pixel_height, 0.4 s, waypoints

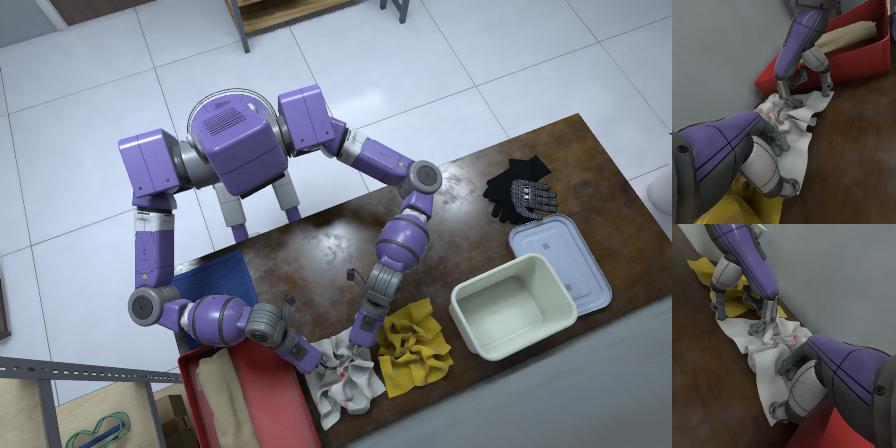R -70 1184 80, 2 100 -2, 78 -2 -63, 41, tips 15 19 124, 24 75 125, 6 75 125, -10 40 66. L 57 1184 134, -1 100 -3, 35 3 94, 42, tips 15 -18 124, 24 -75 126, 7 -75 126, -10 -40 66. Base. Camera 1200, 0 94 35, 100 0 0

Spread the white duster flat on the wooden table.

R309354012500500500479t501515498i499492499m500493498r500500497 L357332012500500500477t501484497i499508499m500509498r500500497 B500500500
